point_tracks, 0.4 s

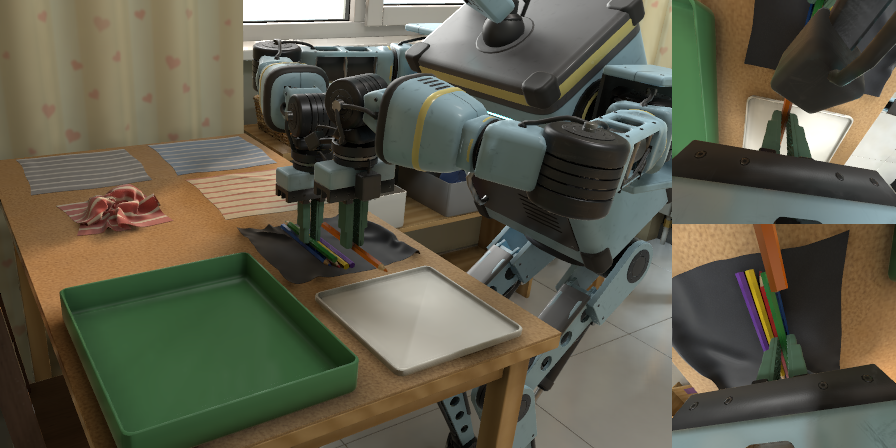R -45 17 1151, -4 92 38, -86 16 -49, 11. L 24 21 1005, -3 92 40, 85 -18 49, 10. Base. Camera 506, 5 -92 -40
0: (311.0, 166.6, 1.105)
1: (316.5, 231.6, 1.159)
2: (301.0, 234.6, 1.144)
10: (354.5, 160.9, 0.958)
11: (359.2, 235.2, 1.013)
12: (342.7, 238.9, 0.998)
base: (0.000, 0.000, 0.000)

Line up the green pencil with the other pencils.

0: (311.5, 168.1, 1.107)
1: (316.4, 233.1, 1.160)
2: (302.1, 235.9, 1.146)
10: (354.5, 160.8, 0.958)
11: (358.6, 235.3, 1.012)
12: (343.3, 238.7, 0.999)
